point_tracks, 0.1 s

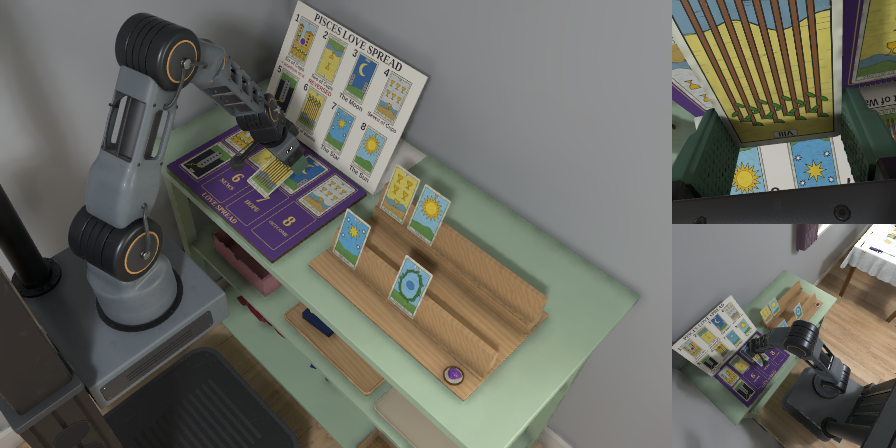R -106 -151 1459, 28 38 88, -67 -58 46, 70. Base. Camera 1121, 0 -64 -76
0: (268.5, 128.8, 1.353)
1: (300.8, 166.9, 1.438)
2: (275.6, 145.6, 1.479)
base: (0.000, 0.000, 0.000)

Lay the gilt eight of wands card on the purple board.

0: (251.4, 127.8, 1.386)
1: (280.2, 168.5, 1.469)
2: (256.2, 148.0, 1.510)
base: (0.000, 0.000, 0.001)
